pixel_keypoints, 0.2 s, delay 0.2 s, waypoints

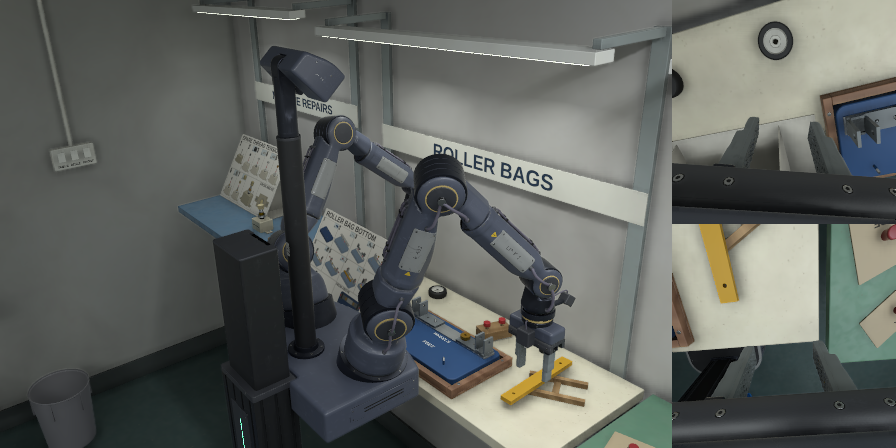R 429 313 1394, 6 92 39, 57 29 -77, 58. L 246 91 1977, 5 92 38, 27 36 -90, 50. Base. Camera 1030, -6 -92 -38

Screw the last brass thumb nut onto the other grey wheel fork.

R699642500681702500710726500 L568488554572546554564533552 B500500500
